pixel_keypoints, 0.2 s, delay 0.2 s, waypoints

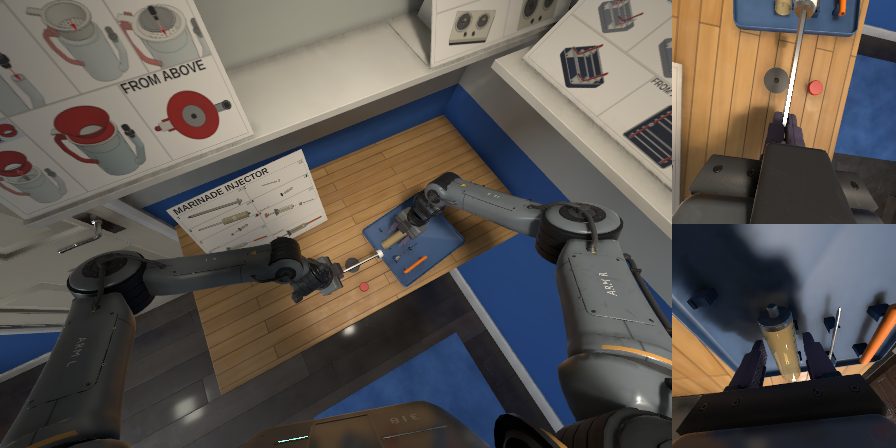R 226 47 889, -28 52 81, 56 77 -30, 52. L 5 158 747, 34 17 92, 45 84 -32, 7. Base. Head -9 69. Camera 873, 0 -36 -93

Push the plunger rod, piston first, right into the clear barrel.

R577492500558514491562521509 L486576501502578503500570499 B500500500 E500500
